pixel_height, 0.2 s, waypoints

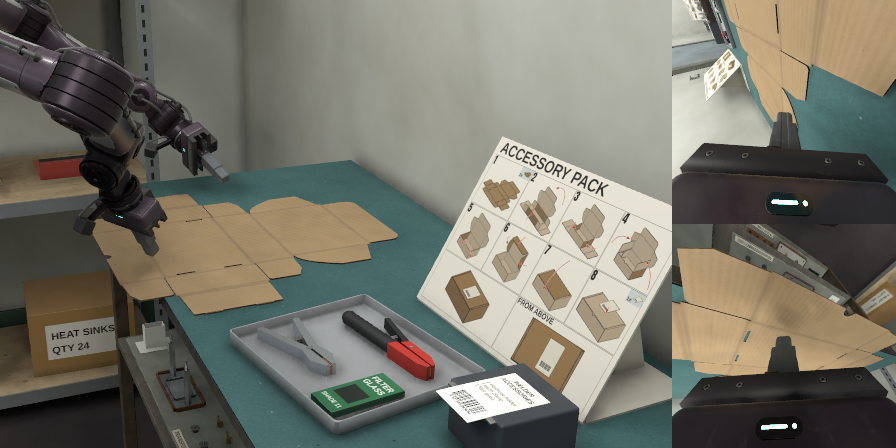R -320 616 1521, 21 87 44, -84 -6 54, 0. L -236 604 1906, 66 45 -61, -9 85 53, 0. Base. Camera 660, 0 35 94, 100 -1 0

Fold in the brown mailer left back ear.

R132245042499496502500 L227177050482499499501 B500500500
